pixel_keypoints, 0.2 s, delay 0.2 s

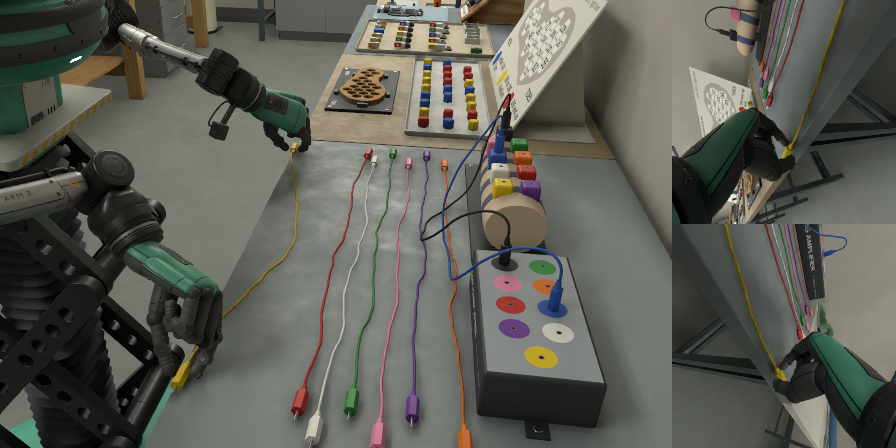R -169 155 726, -6 99 -10, 100 5 -6, 7, tips 15 32 125, 15 63 125, 6 44 66, -10 42 58, -22 41 54. L -82 -149 1266, 9 44 90, -98 -9 15, 8, tips 15 -31 124, 15 -62 125, 6 -44 67, -10 -41 60, -22 -41 54. Base. Camera 508, 1 -87 -49

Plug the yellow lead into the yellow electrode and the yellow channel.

R354546505334707500361709499t500499500i499501500m500498504r500497504l501498503 L444332500449384501466384500t500501501i499496500m500500503r500500504l500500503 B500500500
